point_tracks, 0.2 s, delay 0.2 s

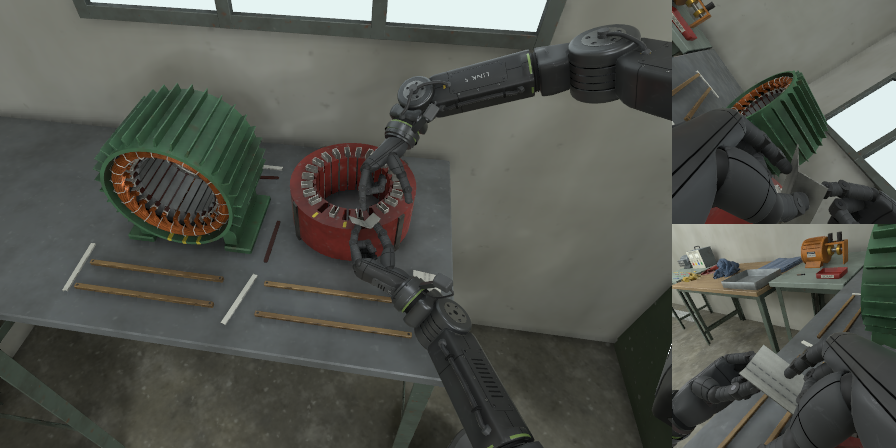R 89 -41 778, 16 98 -5, -98 16 -7, 48, tips 13 -2 104, 13 80 105, 5 36 62, -8 34 55, -18 33 50. L 56 9 754, -10 -88 46, 99 -8 7, 10, tips 13 -24 105, 13 -56 105, 5 -36 62, -8 -34 55, -18 -34 49. Base. Camera 742, 0 -67 -75
0: (373.2, 135.1, 0.784)
1: (402.8, 197.4, 0.780)
2: (366.0, 203.3, 0.775)
3: (0.013, -0.002, 0.104)
4: (0.013, 0.080, 0.105)
5: (0.005, 0.036, 0.062)
6: (-0.008, 0.034, 0.055)
7: (-0.018, 0.033, 0.050)
10: (377.0, 294.6, 0.699)
11: (375.5, 227.8, 0.755)
12: (358.4, 229.1, 0.753)
13: (0.013, -0.024, 0.105)
14: (0.013, -0.056, 0.105)
15: (0.005, -0.036, 0.062)
16: (-0.008, -0.034, 0.055)
17: (-0.018, -0.034, 0.049)
base: (0.000, 0.000, 0.000)

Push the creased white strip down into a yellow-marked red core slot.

0: (372.3, 147.8, 0.787)
1: (401.8, 209.9, 0.784)
2: (365.3, 215.9, 0.779)
3: (0.013, -0.001, 0.104)
10: (377.0, 294.6, 0.699)
11: (375.6, 227.7, 0.755)
12: (358.5, 229.1, 0.753)
14: (0.012, -0.057, 0.105)
15: (0.005, -0.037, 0.062)
16: (-0.009, -0.034, 0.055)
